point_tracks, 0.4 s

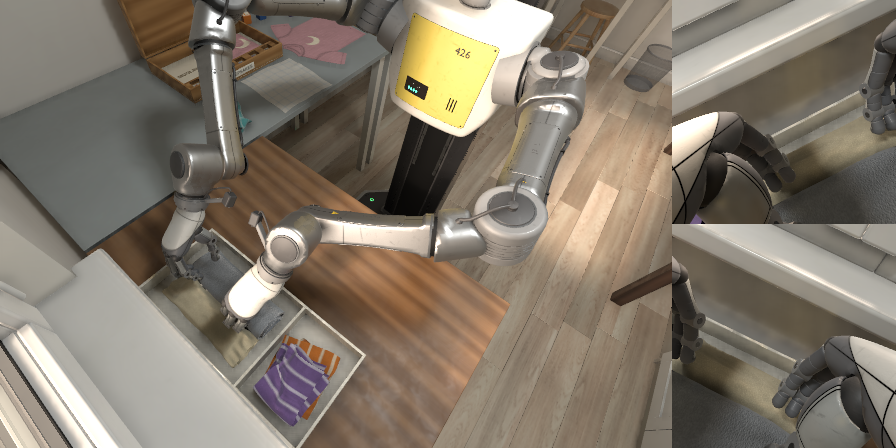R -290 91 741, 16 61 78, -64 66 -39, 34, tips 14 26 134, 25 76 136, 7 76 136, -11 76 132. L -188 162 703, -18 37 91, 64 -66 39, 37, tips 14 -24 134, 25 -77 136, 6 -78 136, -11 -78 132. Base. Camera 774, 6 -56 -83
0: (175.7, 232.0, 0.647)
1: (214.0, 255.2, 0.751)
2: (194.8, 272.5, 0.730)
3: (0.014, 0.026, 0.134)
4: (0.025, 0.076, 0.136)
5: (0.007, 0.076, 0.136)
6: (-0.011, 0.076, 0.132)
10: (241.3, 289.4, 0.593)
11: (255.8, 290.0, 0.714)
12: (235.6, 310.5, 0.692)
13: (0.014, -0.024, 0.134)
14: (0.025, -0.077, 0.136)
15: (0.006, -0.078, 0.136)
16: (-0.011, -0.078, 0.132)
base: (0.000, 0.000, 0.000)

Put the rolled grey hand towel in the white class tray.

0: (190.1, 200.6, 0.644)
1: (222.4, 232.7, 0.746)
2: (198.9, 250.2, 0.714)
3: (0.013, 0.020, 0.134)
4: (0.025, 0.080, 0.136)
5: (0.007, 0.081, 0.136)
6: (-0.011, 0.081, 0.132)
10: (264.7, 262.2, 0.581)
11: (272.0, 272.3, 0.700)
12: (248.0, 294.2, 0.667)
13: (0.013, -0.019, 0.134)
14: (0.025, -0.083, 0.136)
15: (0.006, -0.083, 0.136)
16: (-0.011, -0.084, 0.132)
